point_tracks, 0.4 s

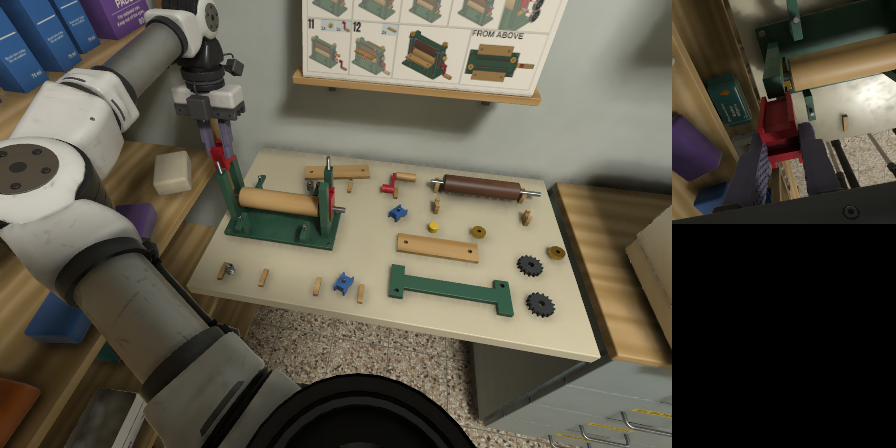R -227 -144 645, -3 77 64, 98 14 -12, 25. Base. Head 10 50. Camera 605, 0 -65 -76
0: (205.2, 85.3, 0.568)
1: (207.9, 147.7, 0.647)
2: (229.7, 150.3, 0.642)
base: (0.000, 0.000, 0.000)
head: (0.183, 0.868)

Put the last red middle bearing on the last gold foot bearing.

0: (206.3, 88.5, 0.572)
1: (214.8, 150.8, 0.650)
2: (224.5, 151.9, 0.648)
head: (0.181, 0.868)
